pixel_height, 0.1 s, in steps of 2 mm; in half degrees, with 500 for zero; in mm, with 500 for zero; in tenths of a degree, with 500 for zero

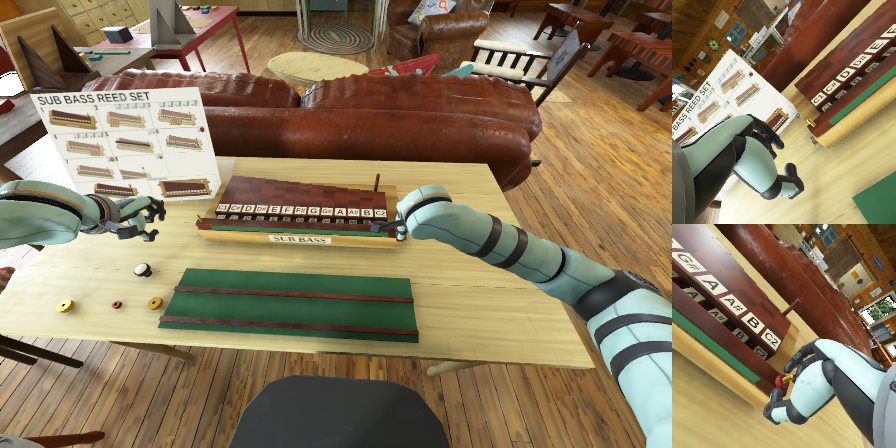R 148 462 338, 0 100 0, 15 0 99, 15, tips 14 20 90, 14 58 91, 5 37 62. L -387 407 306, 0 100 5, 6 5 -100, 14, tips 14 -21 90, 14 -58 91, 5 -36 61. Base. Camera 1331, -1 79 61, 100 1 0

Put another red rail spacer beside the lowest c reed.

R397228435500500500501t500500500i500500500m500500500 L135242461498490500501t500501500i499499500m500500501 B500500500
